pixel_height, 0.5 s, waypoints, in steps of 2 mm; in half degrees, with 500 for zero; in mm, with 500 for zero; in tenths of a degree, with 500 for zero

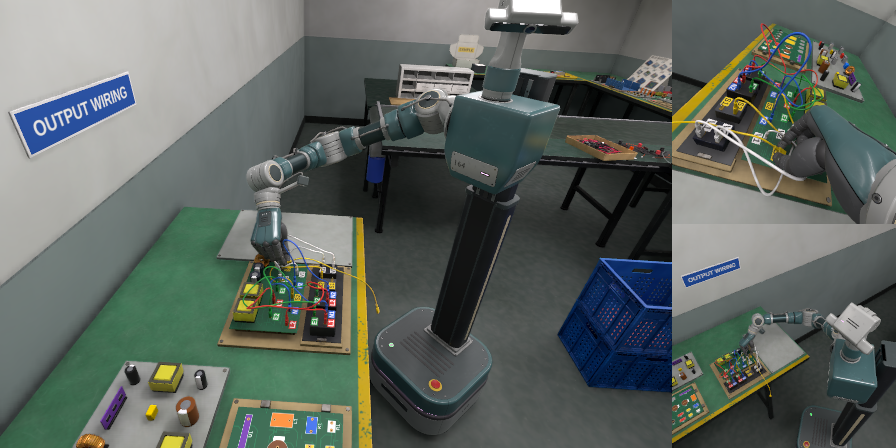R -99 573 709, 33 94 -9, -16 -4 -99, 0, tips 15 36 124, 16 57 125, 6 45 63, -10 42 56, -22 41 51. Base. Camera 1425, 3 54 84, 100 -5 0

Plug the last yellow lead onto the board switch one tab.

R283260426500500510500t502514496i502486495m500500500r500500500l500500500
